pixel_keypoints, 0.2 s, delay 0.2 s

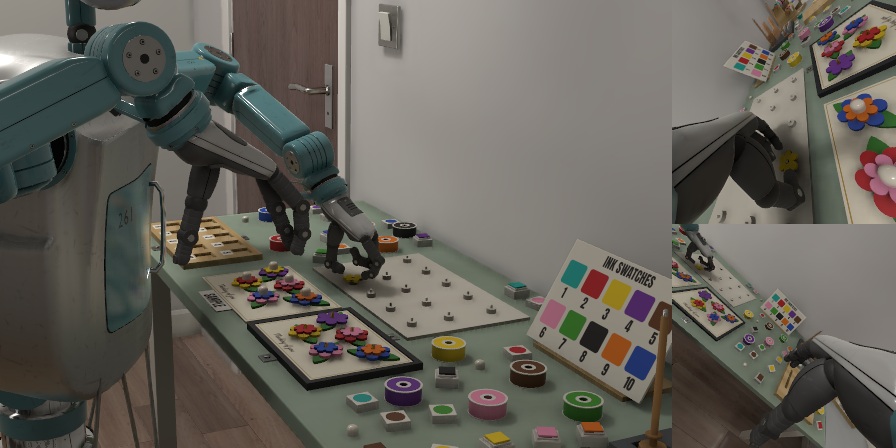R -99 23 1037, 0 96 27, 91 -11 40, 96, tips 15 -12 123, 21 106 124, 4 106 125. L 29 91 1716, 0 96 27, -81 -16 57, 21, tips 17 -21 106, 17 -72 108, 6 -43 74. Base. Camera 564, 0 -96 -27

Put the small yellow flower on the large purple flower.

L517483501505583502527590501t499500500i500500500m500500500
